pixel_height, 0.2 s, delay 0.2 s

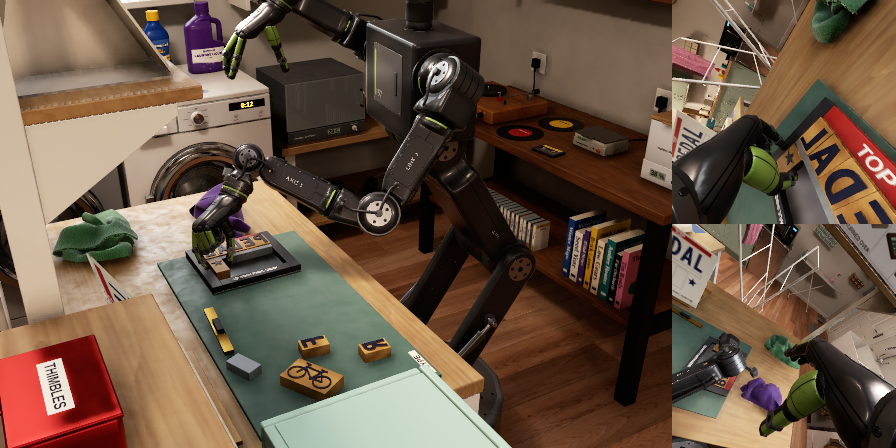R -172 390 1534, 0 100 0, -94 0 -34, 96, tips 15 -12 123, 21 106 124, 4 106 125, -13 107 122, -28 104 102. L -264 746 1343, 14 94 -30, 88 2 47, 21, tips 14 -22 124, 15 -70 125, 7 -45 63, -10 -43 56, -22 -42 51. Base. Camera 788, -1 44 90, 100 2 0

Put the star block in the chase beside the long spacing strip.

R257069398 L216255068503497501501t500500500i500498500m500501505r500502503l501502503 B500500500
